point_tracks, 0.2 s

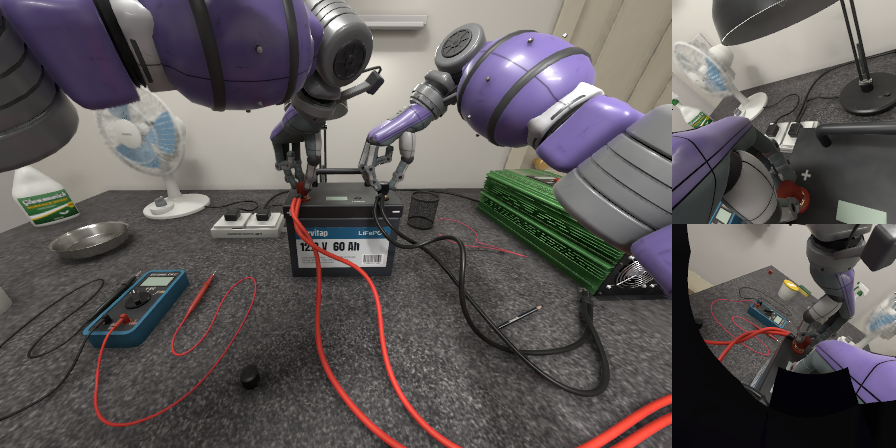R 94 -78 429, -1 88 47, -100 0 -2, 14, tips 16 34 123, 23 62 124, 5 63 124, -10 40 60. L -63 -79 425, 0 88 48, 69 35 -64, 14, tips 15 -33 123, 23 -62 125, 5 -62 125, -10 -40 63. Base. Head 0 29. Camera 347, 0 -88 -48
0: (392.3, 112.6, 0.373)
1: (392.9, 182.5, 0.429)
2: (375.4, 182.4, 0.428)
3: (0.016, 0.034, 0.123)
4: (0.023, 0.062, 0.124)
5: (0.005, 0.063, 0.124)
6: (-0.010, 0.040, 0.060)
10: (296.4, 110.8, 0.368)
11: (307.2, 183.6, 0.414)
12: (296.5, 179.5, 0.436)
13: (0.015, -0.033, 0.123)
14: (0.023, -0.062, 0.125)
15: (0.005, -0.062, 0.125)
16: (-0.010, -0.040, 0.063)
base: (0.000, 0.000, 0.000)
head: (0.000, 0.498)

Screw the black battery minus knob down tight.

0: (391.2, 112.1, 0.371)
1: (388.7, 182.1, 0.428)
2: (378.3, 182.1, 0.428)
3: (0.019, 0.064, 0.110)
4: (0.022, 0.051, 0.120)
5: (0.005, 0.049, 0.118)
6: (-0.010, 0.041, 0.057)
10: (296.3, 110.5, 0.367)
11: (304.8, 182.6, 0.418)
12: (298.6, 180.2, 0.431)
13: (0.017, -0.054, 0.115)
14: (0.022, -0.049, 0.121)
15: (0.006, -0.050, 0.120)
16: (-0.010, -0.040, 0.061)
